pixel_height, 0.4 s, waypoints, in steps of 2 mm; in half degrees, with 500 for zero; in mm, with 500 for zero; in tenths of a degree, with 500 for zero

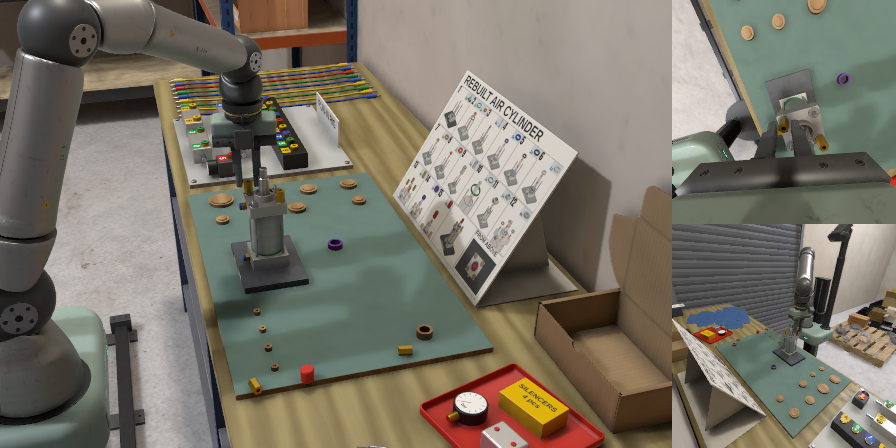R -164 620 1275, 0 100 0, 100 0 7, 20. Base. Camera 1667, 0 49 87, 100 1 0

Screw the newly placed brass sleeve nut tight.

R247178523500402500500
